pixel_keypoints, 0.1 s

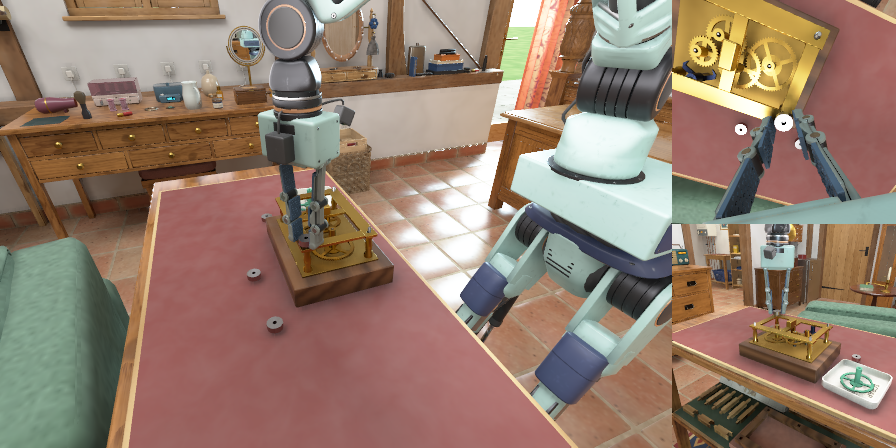R -48 11 552, 1 86 51, 83 28 -48, 28. Base. Camera 428, -1 -86 -52

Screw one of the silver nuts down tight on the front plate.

R464400501456501503482516498 B500500500
